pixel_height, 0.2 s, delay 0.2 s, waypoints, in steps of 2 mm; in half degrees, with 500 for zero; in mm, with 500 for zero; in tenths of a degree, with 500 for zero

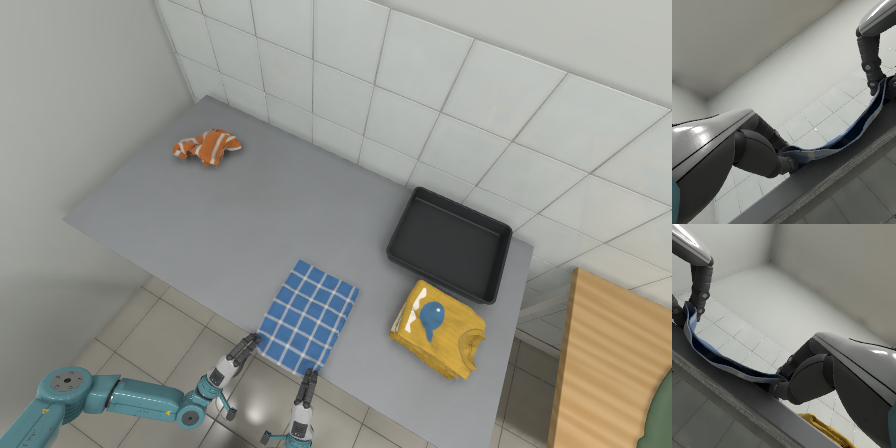R -1 893 33, 25 26 93, 6 -97 25, 0, tips 16 36 125, 21 49 125, 4 46 125. L -153 893 114, 60 26 75, -16 97 -20, 0, tips 15 -37 125, 20 -52 126, 4 -50 127. Base. Camera 1692, 6 88 47, 100 -7 0

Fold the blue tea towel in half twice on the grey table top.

R309375395498499500501t502521492i498487494m501494497 L254341395499500500500t502478492i500513495m501509495 B500500500
